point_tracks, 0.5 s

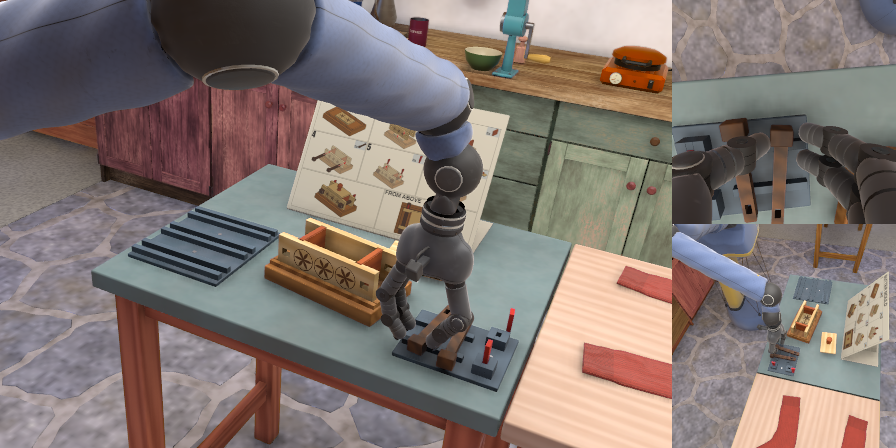R 125 157 1041, -11 87 48, -82 -35 45, 28, tips 0 -26 176, 15 24 178, -15 25 178. Base. Camera 652, 7 -89 -45
0: (432.7, 260.4, 0.983)
1: (432.5, 335.1, 1.030)
2: (404.7, 321.7, 1.051)
3: (0.000, -0.026, 0.176)
4: (0.015, 0.024, 0.178)
5: (-0.015, 0.025, 0.178)
base: (0.000, 0.000, 0.000)

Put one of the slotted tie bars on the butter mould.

0: (426.4, 258.6, 0.988)
1: (425.5, 333.6, 1.033)
2: (400.2, 318.8, 1.059)
5: (-0.015, 0.024, 0.178)
